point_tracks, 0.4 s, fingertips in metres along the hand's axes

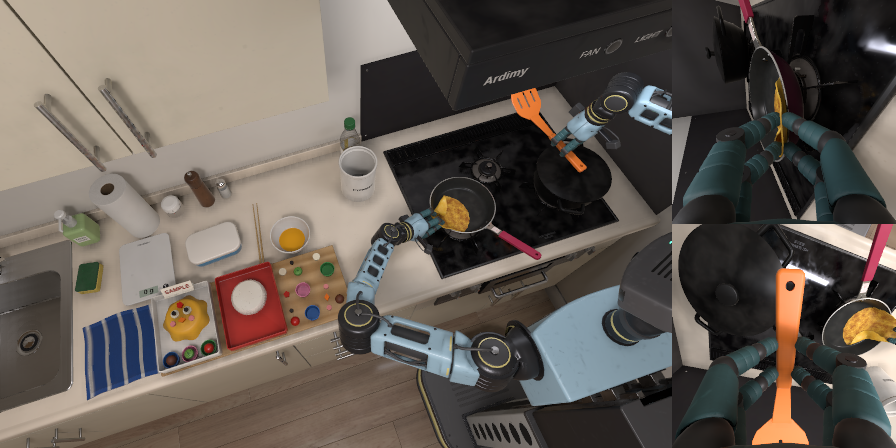R 627 -218 1093, -4 33 94, -82 52 -22, 15, tips 19 -13 130, 19 18 131, -19 15 131, -19 -14 131. L 309 -10 1240, 77 -23 60, -35 63 69, 0, tips 19 4 132, 19 -10 133, -19 -8 132, -19 6 131. Base. Camera 2061, -5 -45 -89
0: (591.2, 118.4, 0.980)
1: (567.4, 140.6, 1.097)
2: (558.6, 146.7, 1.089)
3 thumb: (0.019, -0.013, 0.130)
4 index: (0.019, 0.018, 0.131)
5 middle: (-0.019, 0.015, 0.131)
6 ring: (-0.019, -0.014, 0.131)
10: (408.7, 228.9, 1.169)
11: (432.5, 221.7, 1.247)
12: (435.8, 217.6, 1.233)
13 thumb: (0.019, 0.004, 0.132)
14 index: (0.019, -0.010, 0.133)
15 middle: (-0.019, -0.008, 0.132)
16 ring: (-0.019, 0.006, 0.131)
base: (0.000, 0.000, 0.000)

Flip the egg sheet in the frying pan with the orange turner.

0: (591.3, 118.4, 0.980)
1: (565.7, 141.8, 1.095)
2: (560.5, 145.4, 1.091)
3 thumb: (0.019, 0.014, 0.115)
4 index: (0.020, -0.024, 0.102)
5 middle: (-0.018, -0.028, 0.099)
6 ring: (-0.018, 0.026, 0.102)
10: (408.7, 228.9, 1.169)
11: (432.4, 221.7, 1.247)
12: (435.8, 217.6, 1.233)
13 thumb: (0.019, -0.010, 0.125)
14 index: (0.019, 0.012, 0.122)
15 middle: (-0.019, 0.012, 0.122)
16 ring: (-0.019, -0.012, 0.122)
